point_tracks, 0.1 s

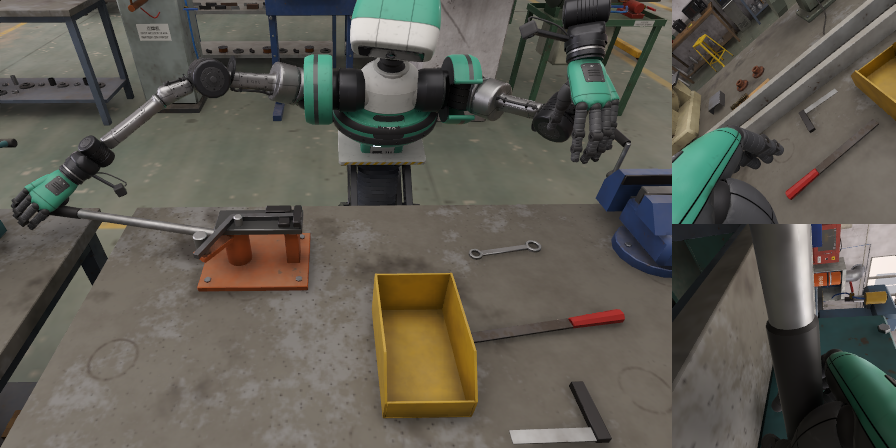R -729 -9 1038, -73 54 43, -14 49 -86, 21, tips 16 28 125, 21 64 125, 4 65 125, -12 65 122, -27 67 109. L 424 -156 790, -1 78 63, -2 -63 78, 96, tips 15 12 123, 21 -106 124, 4 -106 125, -13 -107 122, -28 -104 102. Camera 707, 0 -77 -64
0: (57.5, 190.9, 0.987)
1: (41.6, 215.1, 1.056)
2: (29.0, 223.3, 1.020)
3: (0.016, 0.028, 0.125)
4: (0.021, 0.064, 0.125)
5: (0.004, 0.065, 0.125)
6: (-0.012, 0.065, 0.122)
7: (-0.027, 0.067, 0.109)
10: (588.7, 74.0, 0.714)
11: (551.2, 124.4, 0.835)
12: (578.5, 154.4, 0.745)
13: (0.015, 0.012, 0.123)
14: (0.021, -0.106, 0.124)
15: (0.004, -0.106, 0.125)
16: (-0.013, -0.107, 0.122)
17: (-0.028, -0.104, 0.102)

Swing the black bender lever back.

0: (54.9, 195.5, 0.975)
1: (37.8, 220.0, 1.040)
2: (29.6, 225.5, 1.018)
3: (0.015, 0.050, 0.118)
10: (588.8, 74.2, 0.714)
11: (551.2, 124.6, 0.835)
12: (578.6, 154.7, 0.745)
